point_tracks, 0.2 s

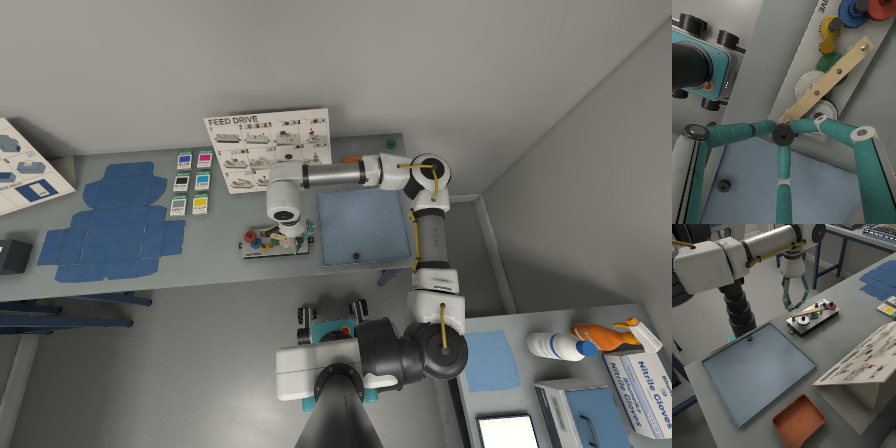R -123 54 918, 1 37 93, 2 -93 36, 20, tips 0 -16 198, 13 7 199, -15 9 199. Base. Camera 1788, 0 -36 -93
0: (293.3, 226.6, 0.807)
1: (298.3, 244.8, 0.911)
2: (299.1, 233.5, 0.926)
3: (0.000, -0.016, 0.198)
4: (0.013, 0.007, 0.199)
5: (-0.015, 0.009, 0.199)
base: (0.000, 0.000, 0.000)

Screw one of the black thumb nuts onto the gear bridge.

0: (277.0, 222.0, 0.813)
1: (285.8, 238.0, 0.921)
2: (282.5, 231.9, 0.929)
3: (0.000, -0.007, 0.195)
4: (0.001, 0.001, 0.194)
5: (-0.001, 0.002, 0.194)
